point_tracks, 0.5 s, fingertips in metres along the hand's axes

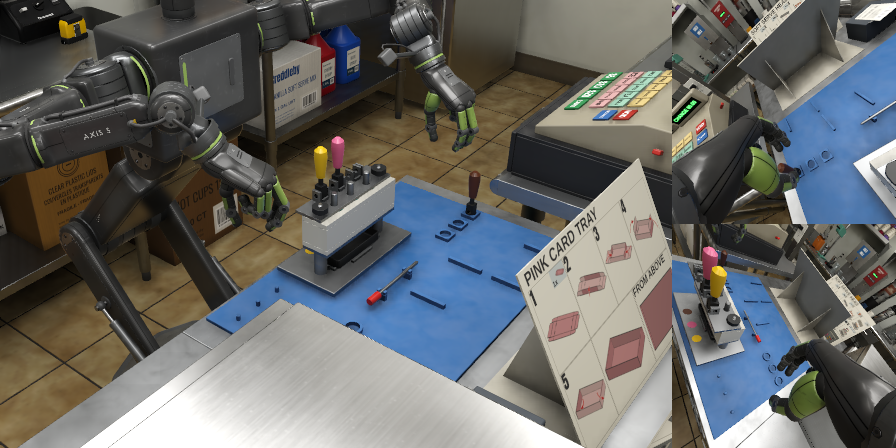R -129 -7 1270, 0 83 55, 100 3 -5, 37, tips 15 21 124, 24 73 125, 6 73 126, -10 40 66, -22 39 59. L 210 -162 1545, -1 84 54, -78 -34 53, 39, tips 15 -20 124, 23 -74 125, 7 -73 125, -10 -40 66, -21 -39 60. Base. Camera 908, 0 -84 -55
0: (248.4, 150.6, 1.204)
1: (234.6, 217.7, 1.271)
2: (271.0, 218.9, 1.268)
3 thumb: (0.015, 0.021, 0.124)
4 index: (0.024, 0.073, 0.125)
5 middle: (0.006, 0.073, 0.126)
6 ring: (-0.010, 0.040, 0.066)
7 little: (-0.022, 0.039, 0.059)
10: (450.5, 79.3, 1.480)
11: (432.3, 133.9, 1.560)
12: (458.4, 142.8, 1.529)
13 thumb: (0.015, -0.020, 0.124)
14 index: (0.023, -0.074, 0.125)
15 middle: (0.007, -0.073, 0.125)
16 ring: (-0.010, -0.040, 0.066)
17 little: (-0.021, -0.039, 0.060)
base: (0.000, 0.000, 0.000)

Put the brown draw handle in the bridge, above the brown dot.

0: (248.6, 150.5, 1.204)
1: (234.8, 217.6, 1.271)
2: (271.1, 218.8, 1.269)
3 thumb: (0.015, 0.020, 0.124)
5 middle: (0.006, 0.074, 0.126)
7 little: (-0.021, 0.039, 0.059)
10: (481.7, 107.6, 1.545)
11: (462.6, 158.4, 1.626)
12: (488.1, 167.6, 1.595)
14 index: (0.024, -0.073, 0.125)
15 middle: (0.006, -0.073, 0.125)
16 ring: (-0.010, -0.040, 0.065)
